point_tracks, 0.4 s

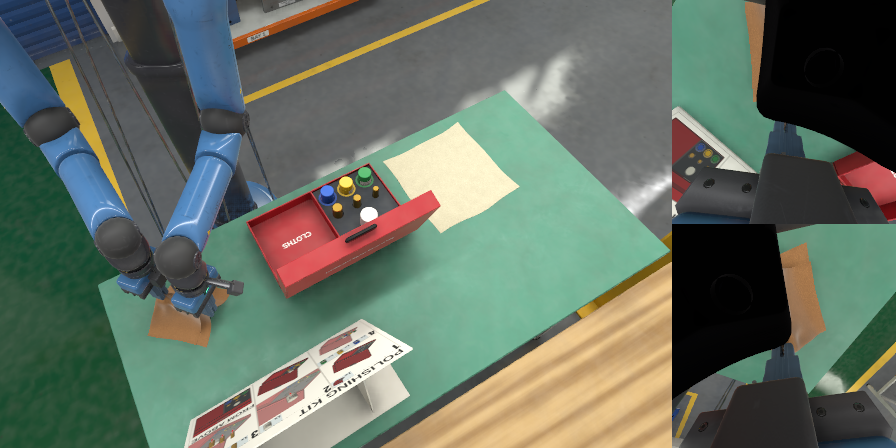R -389 149 1003, 0 55 83, -34 78 -52, 3. L -275 182 980, 0 55 83, 34 -78 52, 3. Base. Camera 1843, -4 -48 -88
0: (138.4, 264.7, 0.904)
1: (161.0, 286.3, 1.009)
2: (155.3, 295.3, 0.997)
10: (192.5, 282.8, 0.880)
11: (209.9, 302.9, 0.986)
12: (204.7, 312.2, 0.974)
base: (0.000, 0.000, 0.000)

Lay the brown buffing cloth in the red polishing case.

0: (118.5, 250.3, 0.859)
1: (140.6, 281.3, 0.957)
2: (134.5, 290.9, 0.941)
10: (178.5, 261.9, 0.842)
11: (195.1, 292.4, 0.940)
12: (189.5, 302.7, 0.923)
